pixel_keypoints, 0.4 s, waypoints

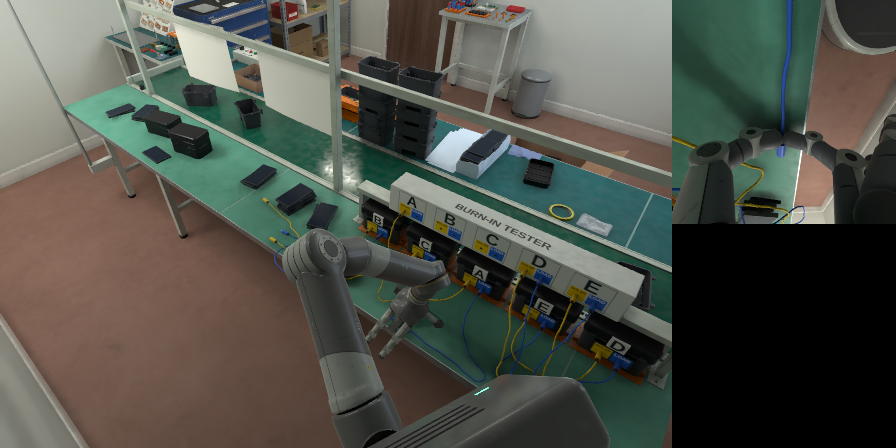R 198 311 1297, -17 62 77, -69 48 -54, 0, tips 0 -14 158, 30 125 157, 0 9 161, -30 122 159. Base. Camera 1868, -3 -74 -68

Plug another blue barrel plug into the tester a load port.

R575609481565634482561641482t500503498i500490508m500492496r500492506
